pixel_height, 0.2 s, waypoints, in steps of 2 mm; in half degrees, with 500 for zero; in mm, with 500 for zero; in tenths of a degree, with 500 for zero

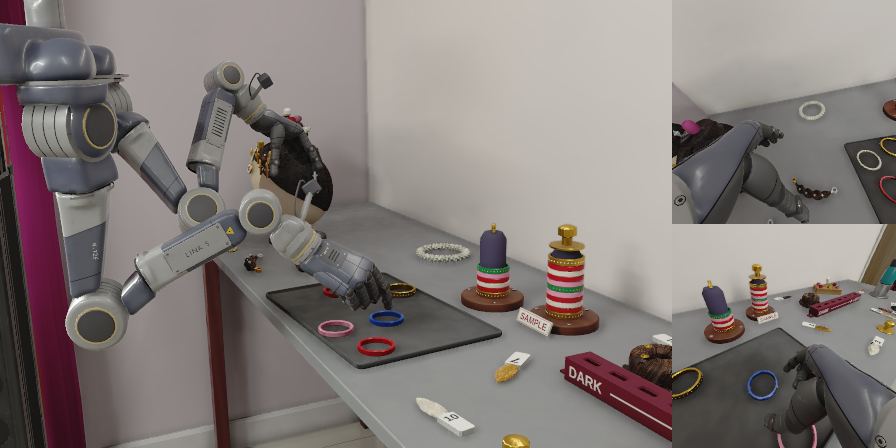R 38 396 1154, 29 84 45, 85 -1 -52, 45, tips 15 6 125, 15 88 126, 6 44 74, -10 40 66, -21 39 59. L -94 227 1547, 22 94 -26, -75 0 -66, 96, tips 15 12 123, 21 -106 124, 4 -106 125, -13 -107 122, -28 -104 102. Base. Camera 1209, -1 22 97, 100 3 0

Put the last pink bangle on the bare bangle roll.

R342307403501504501501t500500500m500500500r500500500l500500500 L295167491 B500500500
